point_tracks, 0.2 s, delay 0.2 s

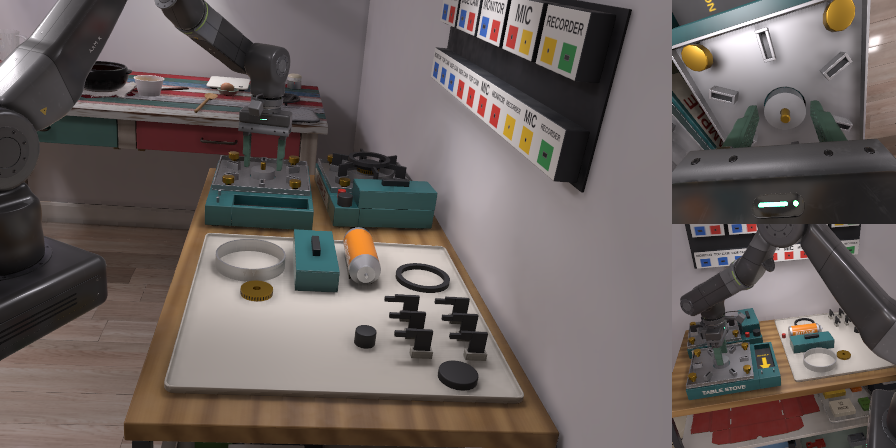R -165 -139 1439, -10 92 38, -99 -12 4, 63. Base. Camera 532, 10 -92 -39
0: (265.4, 109.9, 1.393)
1: (280.4, 164.2, 1.437)
2: (244.4, 159.8, 1.440)
base: (0.000, 0.000, 0.000)

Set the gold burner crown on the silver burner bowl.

0: (265.0, 115.1, 1.311)
1: (282.1, 172.7, 1.355)
2: (241.6, 167.7, 1.359)
